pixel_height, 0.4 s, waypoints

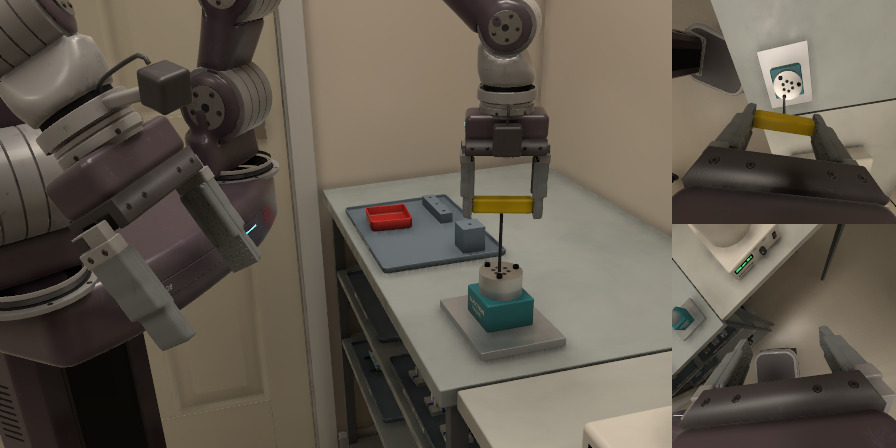R -109 223 433, 48 87 -10, -34 8 -94, 94. L 191 313 787, -1 100 0, 99 1 -17, 75. Base. Camera 503, -3 38 92, 100 7 0

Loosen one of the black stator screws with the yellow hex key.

R207287280500500500500 L502205190499606500490 B500500500
